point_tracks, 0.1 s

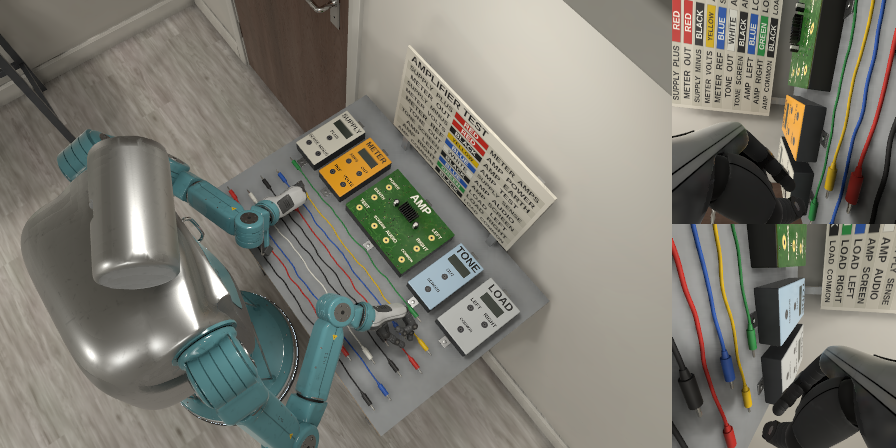R 164 275 1263, 46 78 42, 80 -57 20, 2, tips 15 34 124, 16 59 125, 6 43 74. L -118 -87 1403, -10 -34 94, -89 44 7, 2, tips 15 -34 124, 16 -59 125, 6 -44 74. Base. Camera 1348, 0 -36 -93
0: (383.0, 302.2, 1.213)
1: (400.7, 341.5, 1.261)
2: (407.8, 335.9, 1.265)
3: (0.015, 0.034, 0.124)
4: (0.016, 0.059, 0.125)
5: (0.006, 0.043, 0.074)
10: (291.1, 203.8, 1.290)
11: (286.6, 192.0, 1.404)
12: (294.0, 188.2, 1.402)
13: (0.015, -0.034, 0.124)
14: (0.016, -0.059, 0.125)
15: (0.006, -0.044, 0.074)
base: (0.000, 0.000, 0.000)

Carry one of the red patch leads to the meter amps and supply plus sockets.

0: (383.8, 304.7, 1.222)
1: (401.6, 345.2, 1.265)
2: (409.9, 338.7, 1.270)
3: (0.015, 0.032, 0.125)
4: (0.016, 0.062, 0.126)
5: (0.006, 0.044, 0.075)
10: (299.7, 209.0, 1.301)
11: (287.3, 195.7, 1.408)
12: (295.6, 191.1, 1.409)
13: (0.015, -0.032, 0.125)
14: (0.016, -0.062, 0.126)
15: (0.006, -0.044, 0.075)
